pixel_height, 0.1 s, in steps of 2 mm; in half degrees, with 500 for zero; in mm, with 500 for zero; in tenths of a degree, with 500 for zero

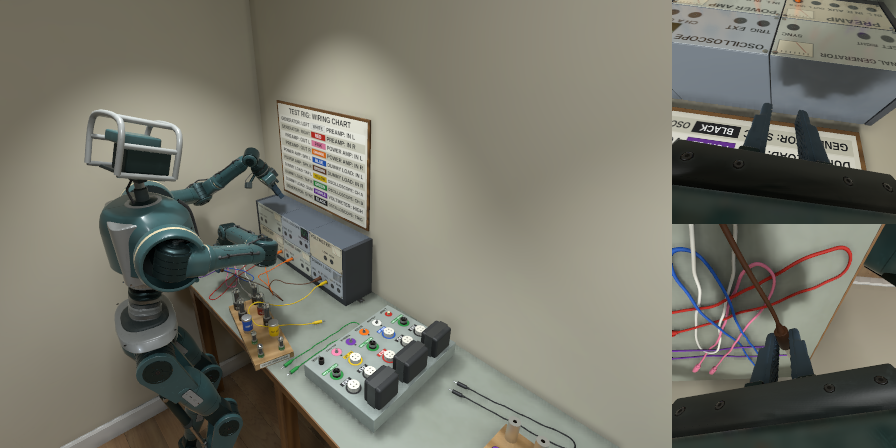R -497 895 1420, -34 92 20, -51 0 -86, 14. L -258 651 1617, 43 87 25, -52 1 85, 29. Base. Camera 1779, -1 44 90, 100 2 0

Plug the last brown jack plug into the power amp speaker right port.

R223262455500517500486 L278193564
